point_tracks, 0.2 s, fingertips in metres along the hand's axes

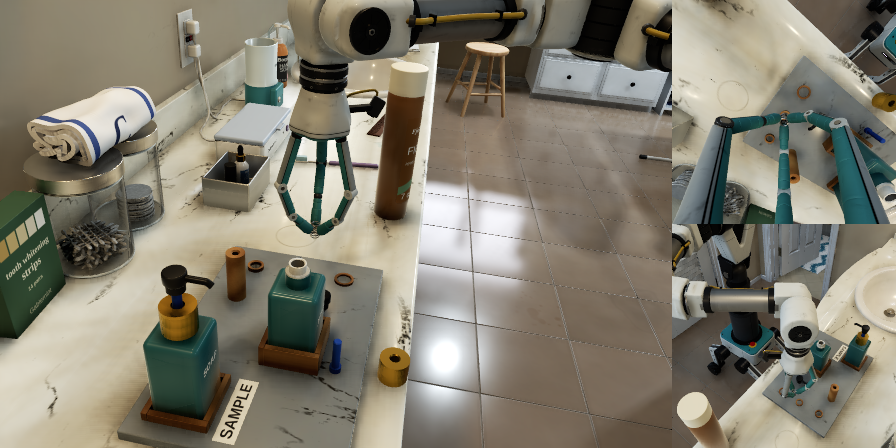R -31 1 766, -7 85 52, -7 52 -85, 9, tips 0 -12 199, 10 6 199, -8 5 199. Base. Camera 497, 7 -85 -52
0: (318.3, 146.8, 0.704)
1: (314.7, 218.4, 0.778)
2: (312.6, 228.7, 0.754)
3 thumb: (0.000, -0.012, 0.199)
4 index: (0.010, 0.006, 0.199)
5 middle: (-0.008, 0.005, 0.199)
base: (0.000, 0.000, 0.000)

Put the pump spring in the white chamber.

0: (314.5, 133.8, 0.640)
1: (310.2, 214.9, 0.711)
2: (309.4, 222.6, 0.694)
3 thumb: (0.000, -0.003, 0.195)
4 index: (-0.003, -0.002, 0.194)
5 middle: (0.005, -0.003, 0.194)
